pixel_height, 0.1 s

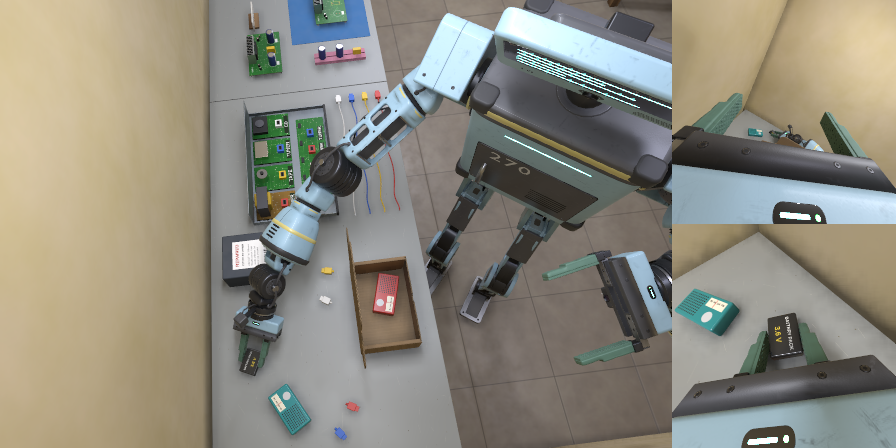R -258 1206 174, -24 57 -78, -96 1 29, 41. L 299 668 151, -95 7 -29, -30 -27 91, 110. Base. Camera 1222, -4 91 41, 100 4 0

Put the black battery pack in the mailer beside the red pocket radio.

R250357021500500500495 B500500500
